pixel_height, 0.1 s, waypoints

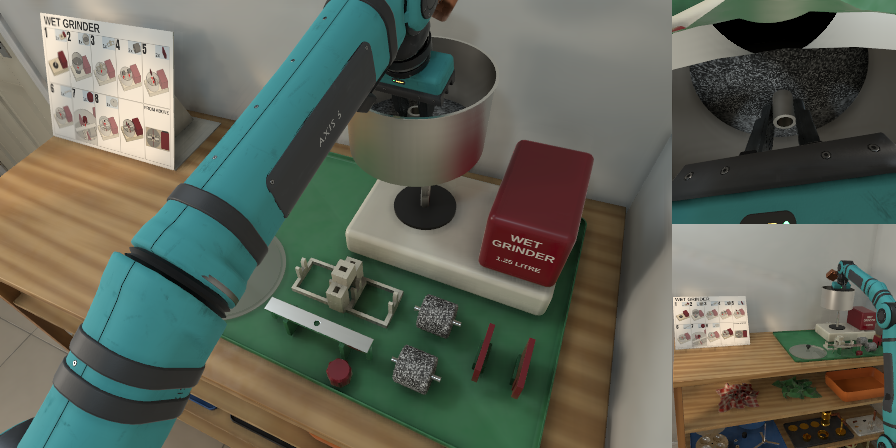R 78 409 561, 17 95 27, -84 0 54, 25. Base. Camera 667, -8 75 66, 99 10 0

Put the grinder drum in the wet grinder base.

R429122256501501500475
